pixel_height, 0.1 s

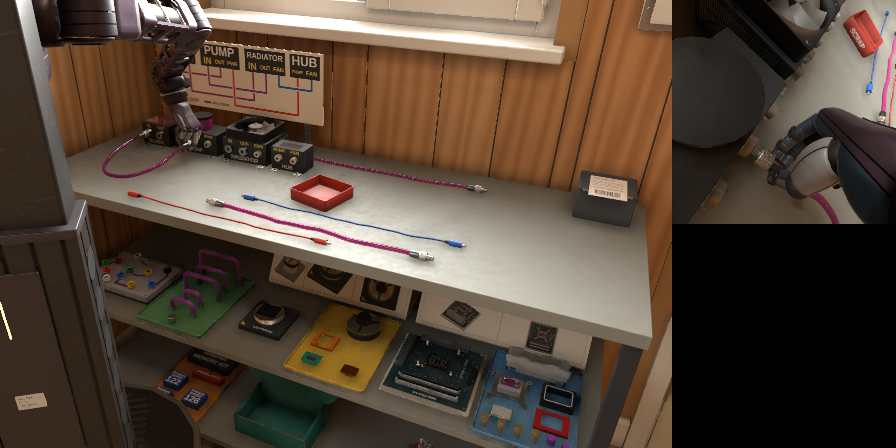R -397 552 1455, -32 94 11, 82 33 -46, 7, tips 12 28 104, 20 48 105, 5 49 106, -8 35 47, -18 35 43. Base. Camera 592, 1 48 88, 100 -2 0

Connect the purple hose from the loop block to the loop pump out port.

R188141042500500500493t507541475i496478489m499477487r500500500l500500500 B500500500
